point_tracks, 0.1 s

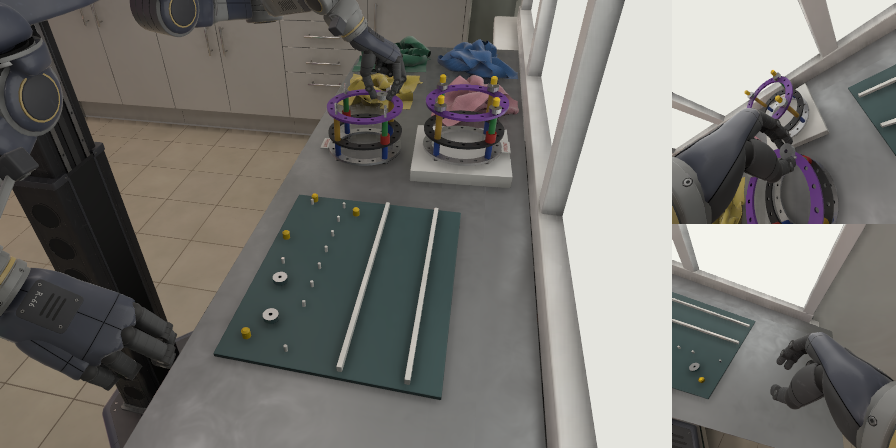R -201 124 521, 15 53 83, 94 17 -28, 32, tips 15 23 125, 24 70 126, 7 70 125, -10 40 66, -21 39 60. L 99 -283 1093, 5 79 62, -100 1 6, 18, tips 15 -30 124, 24 -62 125, 6 -64 125, -10 -43 56, -22 -41 51. Base. Camera 641, -4 -79 -62
0: (71.1, 294.6, 0.421)
1: (118.9, 337.1, 0.528)
2: (160.9, 349.2, 0.514)
3: (0.015, 0.023, 0.125)
4: (0.024, 0.070, 0.126)
5: (0.007, 0.070, 0.125)
6: (-0.010, 0.040, 0.066)
7: (-0.021, 0.039, 0.060)
10: (381.6, 35.6, 1.019)
11: (372.1, 92.2, 1.094)
12: (389.9, 91.7, 1.092)
13: (0.015, -0.030, 0.124)
14: (0.024, -0.062, 0.125)
15: (0.006, -0.064, 0.125)
16: (-0.010, -0.043, 0.056)
17: (-0.022, -0.041, 0.051)
base: (0.000, 0.000, 0.000)

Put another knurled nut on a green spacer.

0: (71.0, 295.1, 0.421)
1: (118.8, 337.4, 0.528)
2: (160.9, 349.5, 0.514)
4: (0.024, 0.071, 0.126)
6: (-0.010, 0.040, 0.065)
10: (386.2, 36.4, 1.034)
11: (379.9, 92.1, 1.109)
12: (390.6, 91.8, 1.108)
13: (0.016, -0.041, 0.121)
14: (0.023, -0.057, 0.124)
15: (0.006, -0.059, 0.123)
17: (-0.021, -0.041, 0.052)
